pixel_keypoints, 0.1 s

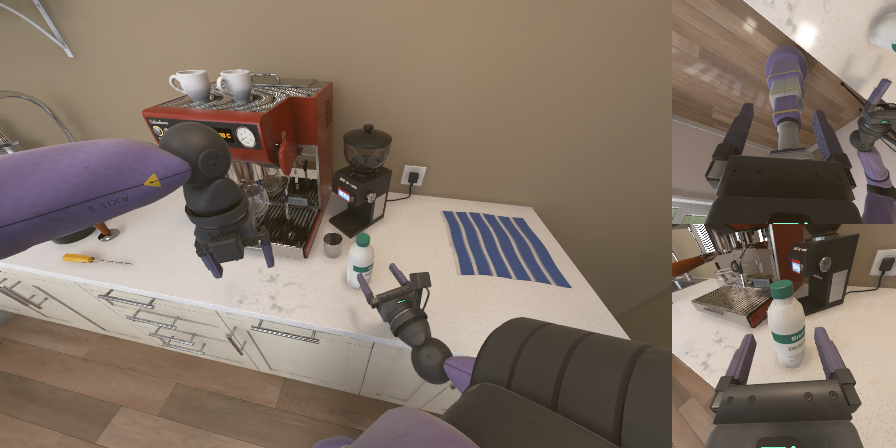R 91 110 484, -35 -59 73, 94 -22 26, 68. L -144 63 351, 0 76 66, 97 -17 20, 68. Camera 544, 0 -75 -67

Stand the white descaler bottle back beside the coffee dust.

R577651461524581466561563468 L381465499436550500378567500
